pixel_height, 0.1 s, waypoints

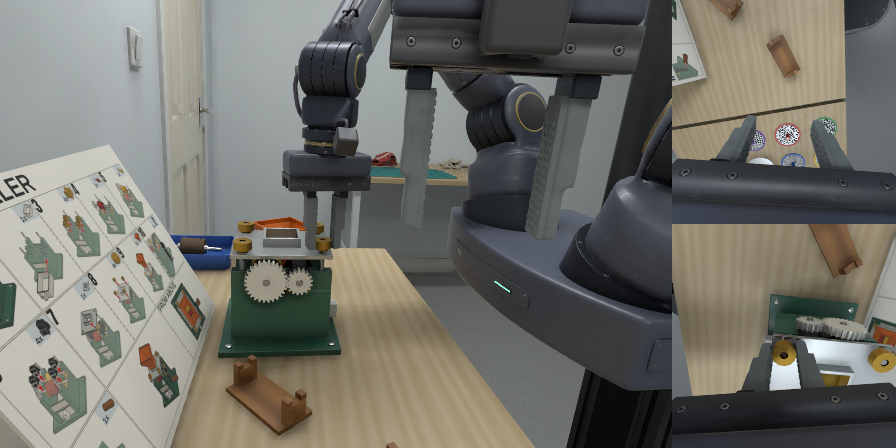R -7 185 579, 0 100 0, -94 0 -33, 25. L 82 53 236, 0 100 0, 99 0 -12, 60. Base. Camera 345, 2 27 96, 100 -6 0

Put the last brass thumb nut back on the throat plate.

R322238160500578500487 L476208292 B500501500
